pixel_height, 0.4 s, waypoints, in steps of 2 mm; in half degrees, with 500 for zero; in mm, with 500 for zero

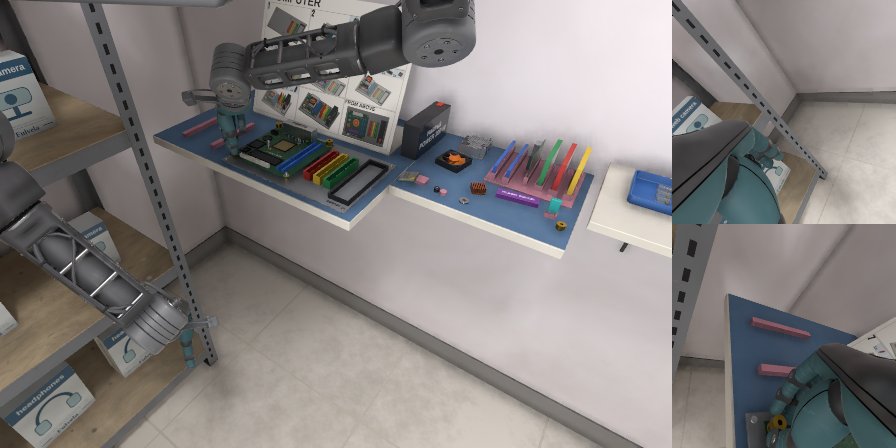R -228 448 807, 1 100 0, -33 0 94, 12, tips 16 32 124, 24 60 125, 6 60 125, -10 40 65. L -306 732 498, 0 100 -1, 34 -1 -94, 96, tips 15 12 123, 21 -106 124, 4 -106 125, -13 -107 122. Camera 1364, 0 64 77, 100 0 0

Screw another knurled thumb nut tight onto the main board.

R231145458500528502488t502525490i498487495m499490495r500500498 L187339316
